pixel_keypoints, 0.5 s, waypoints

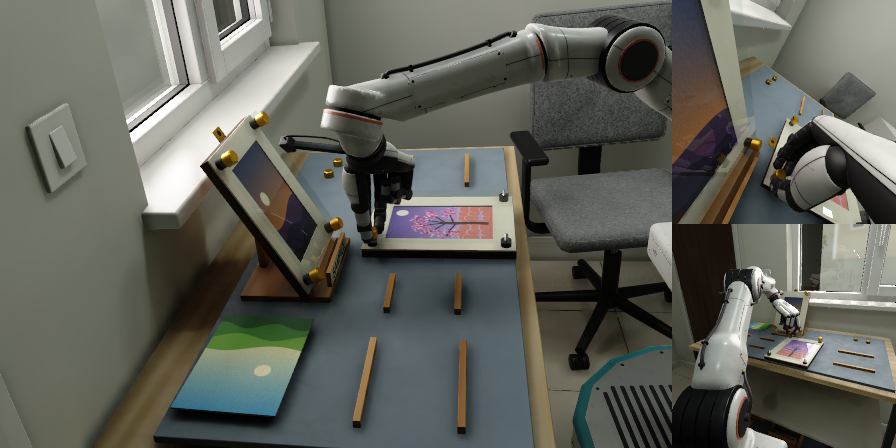R 61 6 1187, 9 89 45, 25 -46 85, 14, tips 24 49 176, 34 84 177, 9 85 178, -15 61 79, -31 60 72. Base. Camera 632, -10 -88 -47

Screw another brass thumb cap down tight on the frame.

R529413500533509504536502494t499500500m500500500r500500500l501499501 B500500500
